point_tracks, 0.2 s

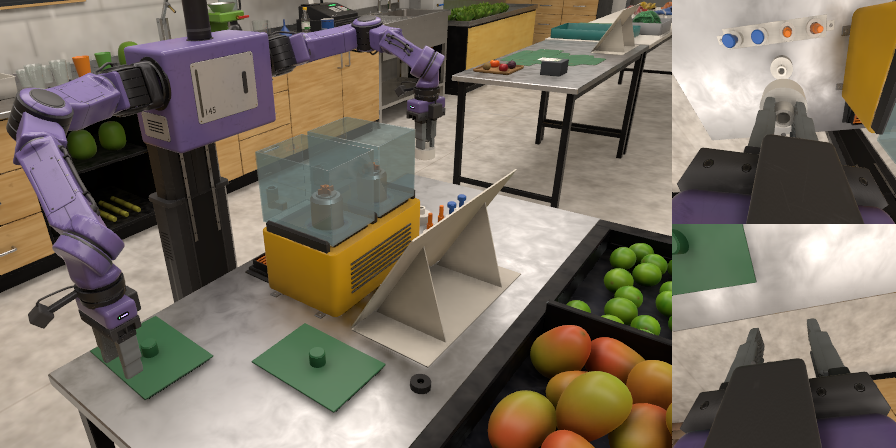R -345 219 873, 5 89 45, 77 25 -58, 54. L 243 -220 1479, 5 89 44, -84 28 -47, 22. Base. Camera 718, -4 -89 -45
0: (103.0, 296.9, 0.820)
1: (108.7, 350.2, 0.895)
2: (133.5, 368.4, 0.852)
10: (425.4, 98.3, 1.426)
11: (418.3, 143.8, 1.469)
12: (430.0, 140.5, 1.489)
base: (0.000, 0.000, 0.000)

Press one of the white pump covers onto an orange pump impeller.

0: (103.0, 297.1, 0.820)
1: (108.7, 350.4, 0.895)
2: (133.5, 368.5, 0.852)
10: (417.4, 76.9, 1.366)
11: (413.3, 124.1, 1.415)
12: (419.1, 122.7, 1.425)
